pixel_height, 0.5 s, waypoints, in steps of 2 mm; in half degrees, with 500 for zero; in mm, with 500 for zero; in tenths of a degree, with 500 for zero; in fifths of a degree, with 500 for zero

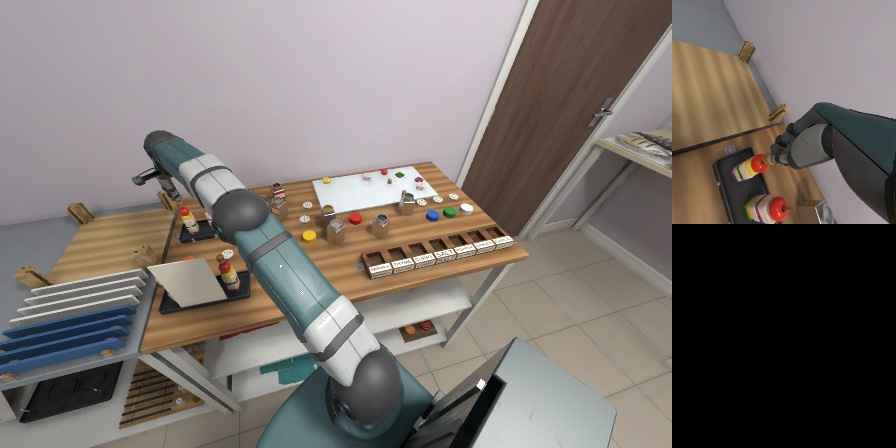R -515 495 643, 0 100 0, -72 0 69, 0, tips 14 39 125, 23 49 125, 6 48 124. Base. Head -42 44. Camera 1520, 0 69 72, 100 0 0

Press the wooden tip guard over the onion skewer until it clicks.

R175195515500501500516t501489499i501516501m500518502 B500500500 E501500
